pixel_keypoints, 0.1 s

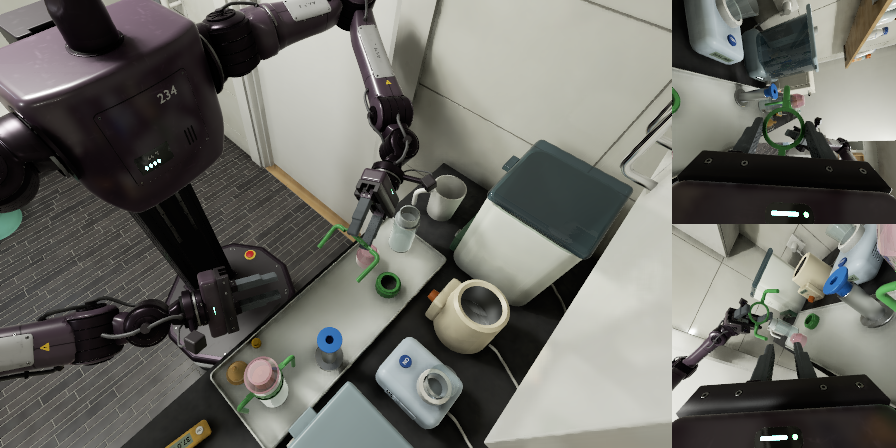R -120 117 656, 90 -21 38, 8 93 35, 27. L 47 25 673, -40 88 -27, -38 -43 -82, 59. Base. Camera 775, 2 -56 -83

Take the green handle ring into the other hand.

R366620497432584515433618510 L552428490522502518538518509 B500500500
